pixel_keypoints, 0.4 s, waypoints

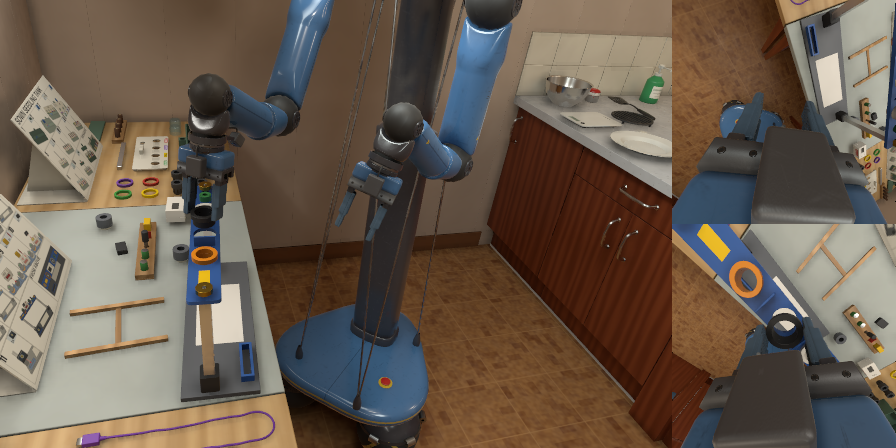R -261 -28 1005, -15 92 35, -94 -24 23, 51. L 39 6 1022, -40 89 24, -90 -42 8, 57. Base. Camera 813, 8 -85 -52

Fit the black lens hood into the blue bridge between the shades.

R370402504381495507354484504 L543421501 B500500500
